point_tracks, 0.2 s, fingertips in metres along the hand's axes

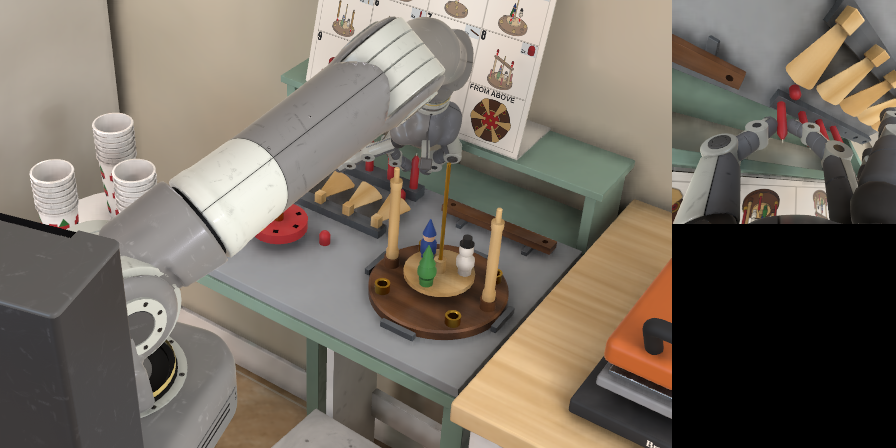R 130 -101 1844, -7 49 87, -99 -12 -1, 10, tips 0 -20 176, 30 122 159, 0 13 178, -30 122 159. Camera 1095, 2 -81 -59
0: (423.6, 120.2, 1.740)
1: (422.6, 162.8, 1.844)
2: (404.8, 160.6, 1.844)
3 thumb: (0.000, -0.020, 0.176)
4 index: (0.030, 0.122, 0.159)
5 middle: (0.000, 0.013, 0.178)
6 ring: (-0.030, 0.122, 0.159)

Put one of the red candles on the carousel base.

0: (423.6, 120.1, 1.740)
1: (419.7, 162.4, 1.844)
2: (407.7, 160.9, 1.844)
3 thumb: (0.000, -0.014, 0.173)
4 index: (0.030, 0.114, 0.165)
5 middle: (0.000, 0.002, 0.173)
6 ring: (-0.030, 0.114, 0.165)
